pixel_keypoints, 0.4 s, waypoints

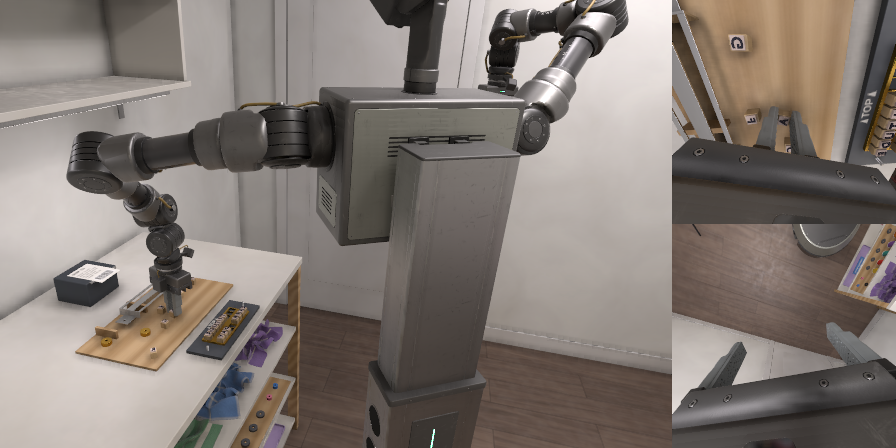R 471 -295 1381, -4 92 39, -95 8 -29, 110. L -437 230 1228, -4 92 39, 85 24 -47, 17. Base. Camera 742, 4 -92 -39

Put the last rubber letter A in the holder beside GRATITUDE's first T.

R660292500 L340547487348609489341604486 B500500500
